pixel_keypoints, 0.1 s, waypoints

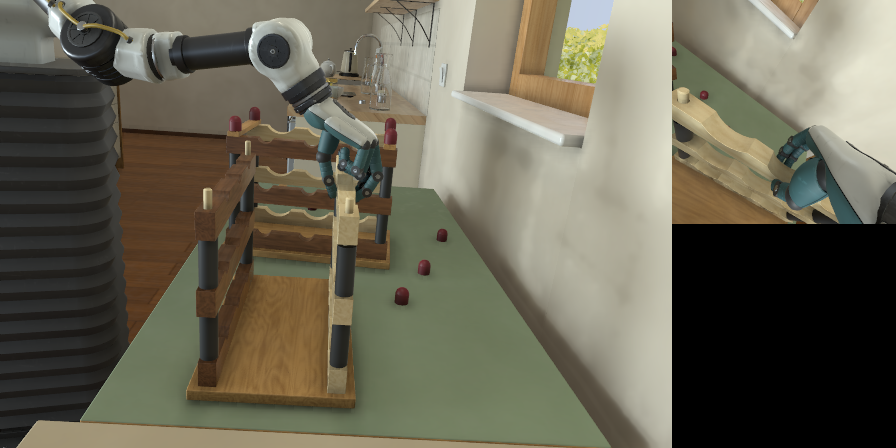R 15 -50 802, -7 94 32, 100 7 2, 19, tips 15 28 124, 24 62 125, 6 63 125, -9 38 59, -21 41 53. Base. Camera 455, 7 -95 -32

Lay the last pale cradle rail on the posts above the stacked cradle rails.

R515333503501454502517455502t502516495i499491497m500492497r500500500l500500500 B500500500
